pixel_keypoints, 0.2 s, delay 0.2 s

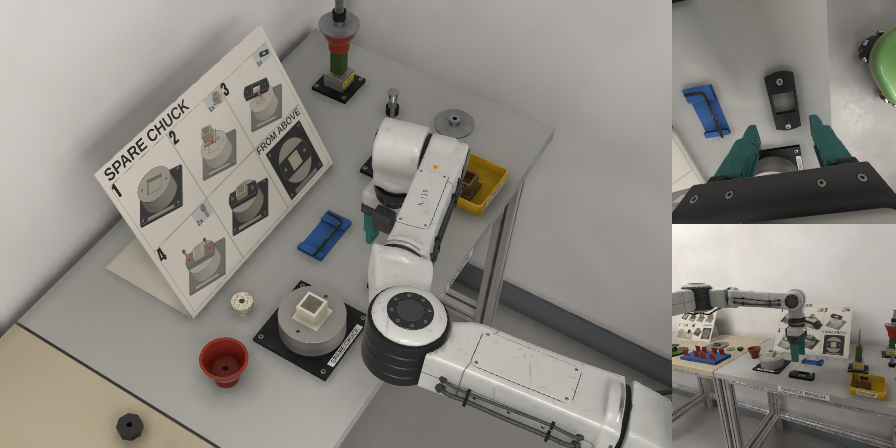R 92 32 1565, 0 64 77, 84 41 -34, 64. Base. Camera 1320, 0 -64 -77

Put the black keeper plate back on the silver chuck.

R563469517537523516580555516 B500500500
